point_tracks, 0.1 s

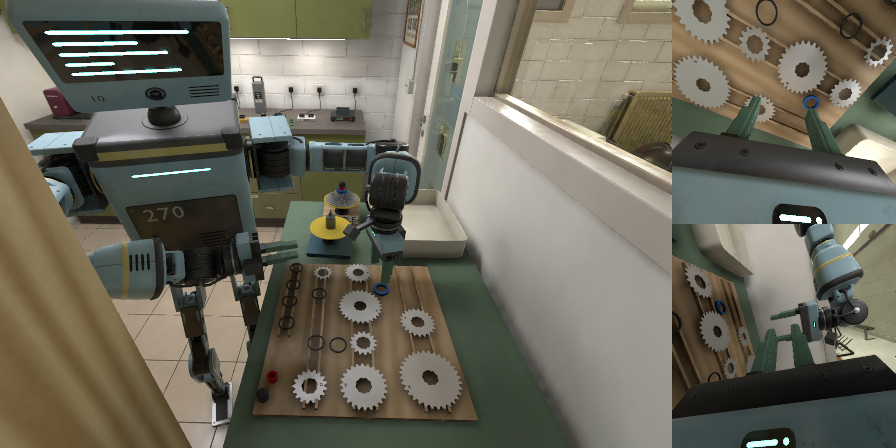R -102 61 744, 96 -15 25, 2 -83 -55, 20. L 105 106 751, -1 83 56, -23 -55 80, 61. Base. Camera 688, 1 -83 -55
0: (239.1, 258.0, 0.713)
1: (292.1, 255.5, 0.755)
2: (291.1, 242.1, 0.733)
10: (383.8, 226.0, 0.684)
11: (373.5, 256.6, 0.784)
12: (385.1, 279.1, 0.719)
base: (0.000, 0.000, 0.000)

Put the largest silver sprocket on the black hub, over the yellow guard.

0: (238.9, 255.7, 0.717)
1: (291.7, 253.3, 0.759)
2: (290.6, 239.9, 0.737)
10: (382.7, 223.5, 0.688)
11: (372.7, 254.5, 0.788)
12: (384.2, 276.5, 0.722)
base: (-0.003, 0.000, 0.002)
